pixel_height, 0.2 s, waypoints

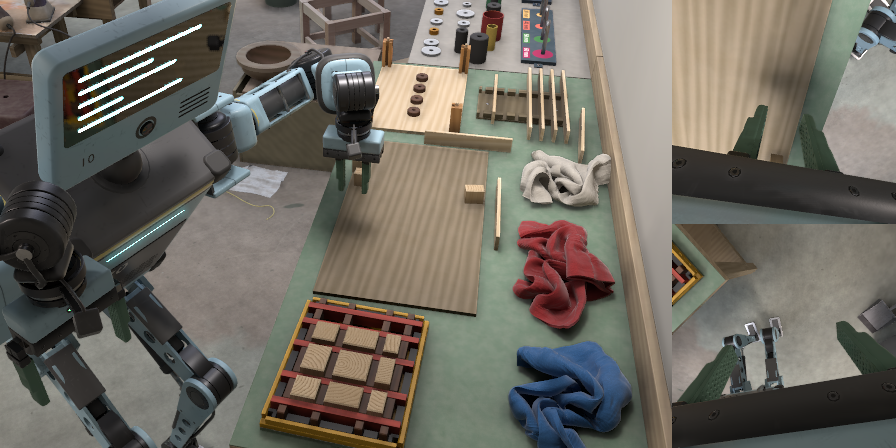R -308 658 566, 0 100 0, -60 0 -80, 110. L 30 827 1167, 1 100 -1, -97 1 24, 36. Base. Camera 930, 0 62 78, 100 1 0

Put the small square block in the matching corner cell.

R081360272500500500500 L356170102501500500500 B500500500
